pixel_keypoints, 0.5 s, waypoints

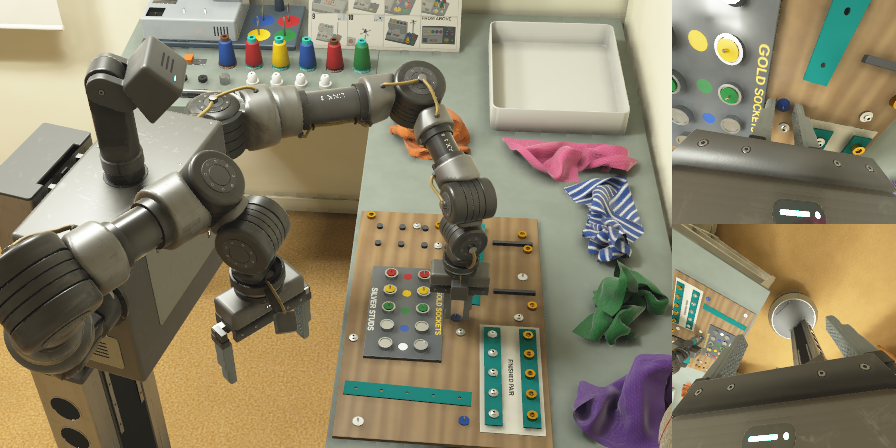R -93 169 1320, 3 75 66, -77 44 -46, 110. L 239 174 1947, 3 75 66, 99 5 -10, 25. Base. Camera 1452, -3 -75 -66

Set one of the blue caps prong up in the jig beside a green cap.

R422591500467650500390723499 L622567503627633503610631502 B500500500
